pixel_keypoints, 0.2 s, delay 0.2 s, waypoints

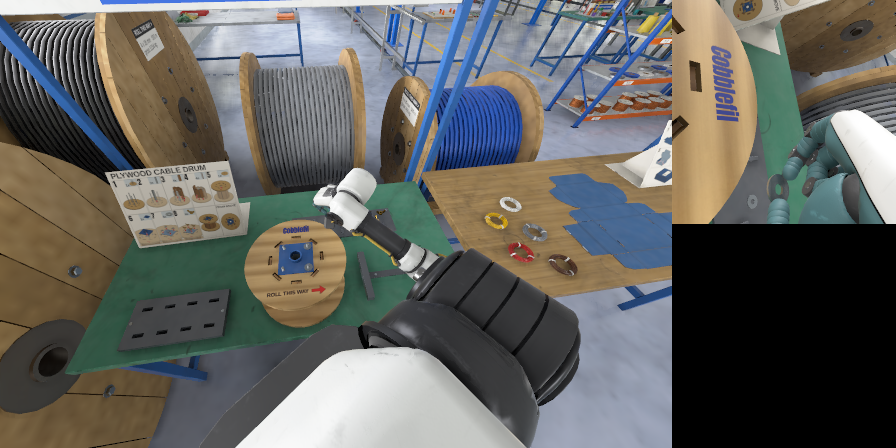R -20 -29 727, 13 45 88, -84 -42 34, 9, tips 18 29 107, 18 62 108, 6 43 68, -10 41 60, -21 40 54. Base. Head -41 51. Camera 1546, 0 -63 -78

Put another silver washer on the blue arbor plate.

R486454501496487503490483499t500501499i501496498m500500500r500500499l500501500 B491492524 E502500
